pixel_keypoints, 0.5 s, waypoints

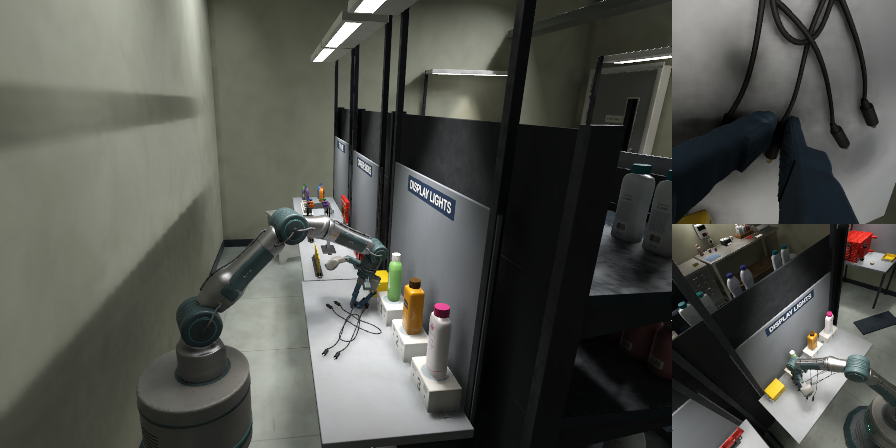R 73 321 1604, -31 89 35, -92 -37 15, 9. Base. Camera 776, 2 -96 -29

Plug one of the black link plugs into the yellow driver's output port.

R526564505519602508515599509 B500500500
